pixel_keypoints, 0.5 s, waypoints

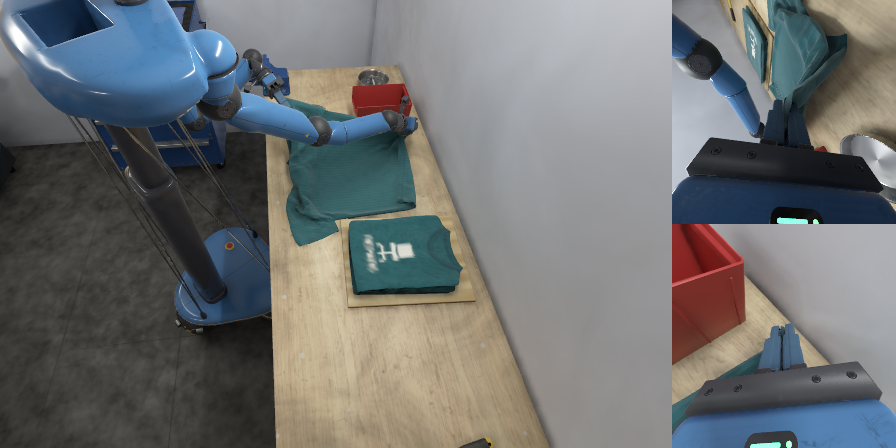R 326 -411 1576, 59 -13 80, 81 16 -57, 6. L -188 -444 1437, 58 82 1, -9 5 99, 8. Base. Camera 1991, 3 -58 -81

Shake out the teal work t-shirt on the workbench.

R564348500574352498578352502 L437290526451332532451331540 B500500500
